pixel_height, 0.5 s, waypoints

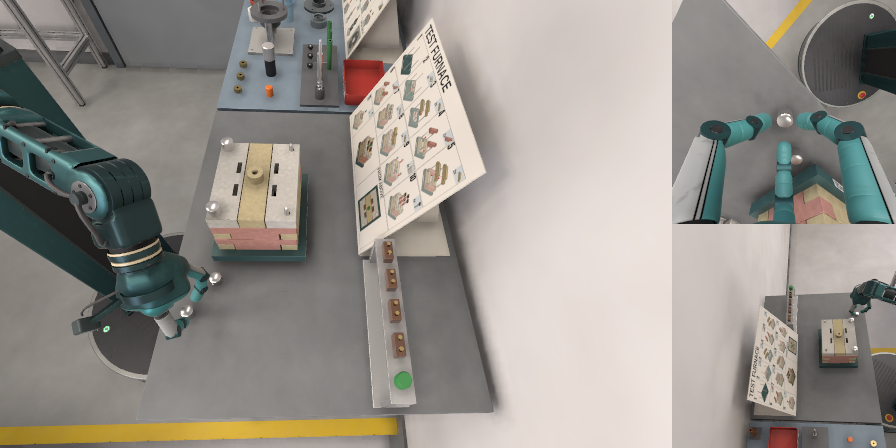R -232 558 178, 0 100 0, -28 0 96, 34, tips 0 -25 152, 22 13 153, -22 13 152. Base. Camera 605, 4 85 53, 100 -5 0

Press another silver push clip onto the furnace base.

R185309025500500500501t500501500i500500500m500500501 B500500500
